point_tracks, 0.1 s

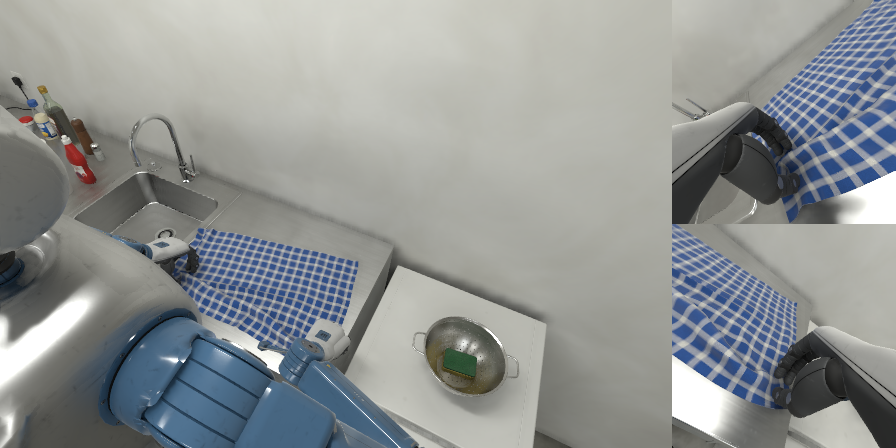R -46 385 1111, -2 67 74, 45 -66 60, 14, tips 22 53 176, 34 88 177, 9 88 177, -14 58 86, -30 57 78. L -524 174 1291, -2 68 73, -44 65 -62, 45, tips 22 -34 176, 34 -101 178, 9 -101 178, -14 -57 94, -30 -56 85. Camera 1149, 3 -69 -72
0: (318.9, 335.0, 1.021)
1: (316.6, 358.1, 1.101)
2: (322.1, 348.1, 1.121)
3: (0.022, 0.053, 0.176)
4: (0.034, 0.088, 0.177)
5: (0.009, 0.088, 0.177)
6: (-0.014, 0.058, 0.086)
7: (-0.030, 0.057, 0.078)
10: (172.3, 251.7, 1.203)
11: (175.9, 280.6, 1.271)
12: (189.0, 266.7, 1.311)
13: (0.022, -0.034, 0.176)
14: (0.034, -0.101, 0.178)
15: (0.009, -0.101, 0.178)
16: (-0.014, -0.057, 0.094)
17: (-0.030, -0.056, 0.085)

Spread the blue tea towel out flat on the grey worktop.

0: (316.8, 339.2, 1.016)
1: (314.5, 362.6, 1.094)
2: (320.3, 352.0, 1.115)
3: (0.022, 0.051, 0.176)
6: (-0.014, 0.058, 0.089)
7: (-0.029, 0.056, 0.081)
10: (168.1, 257.2, 1.192)
11: (171.3, 286.7, 1.258)
12: (186.0, 271.2, 1.302)
13: (0.022, -0.028, 0.177)
17: (-0.029, -0.055, 0.085)
